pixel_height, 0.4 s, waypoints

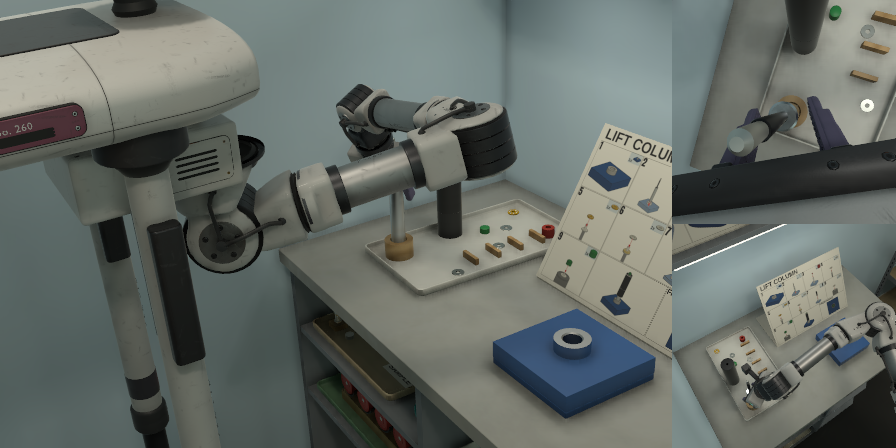R 58 676 1535, 25 88 40, 84 1 -55, 50. Base. Camera 819, -4 43 90, 100 8 0

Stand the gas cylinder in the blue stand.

R395189143500500500460 B500500500
